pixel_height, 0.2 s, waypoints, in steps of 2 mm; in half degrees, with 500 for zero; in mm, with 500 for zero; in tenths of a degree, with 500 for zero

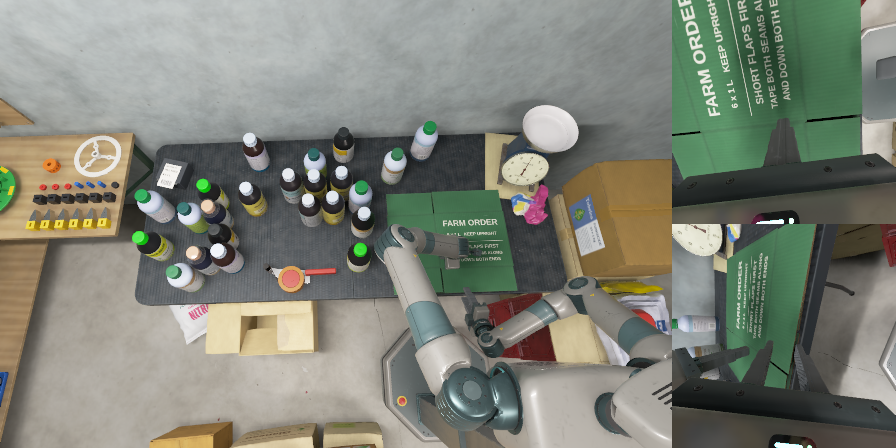R 504 1481 200, -2 67 74, 2 74 -67, 40. L 430 1483 362, 8 99 12, 3 12 -99, 0. Base. Camera 2279, -2 95 32, 100 2 0

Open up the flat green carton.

R464293394500500500500 L442256392 B500500500
